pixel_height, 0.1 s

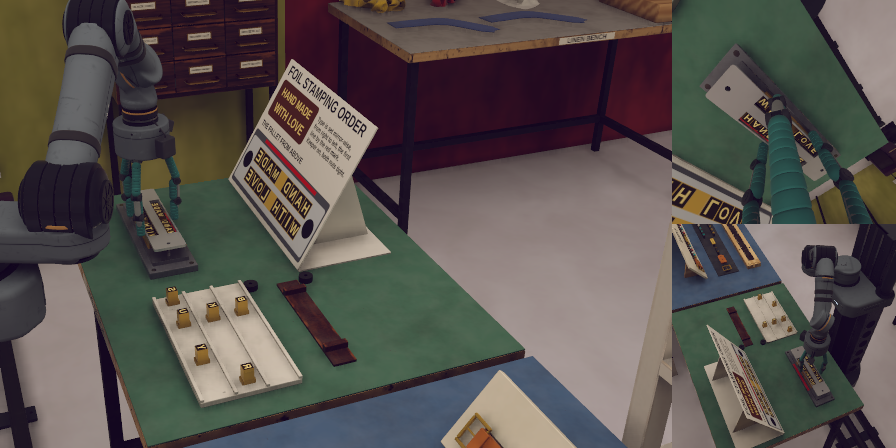R -340 808 1541, 0 100 -1, -92 0 -40, 83. Base. Camera 853, 1 47 88, 100 -2 0

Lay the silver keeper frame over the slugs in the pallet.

R148219040500500500494 B500500500
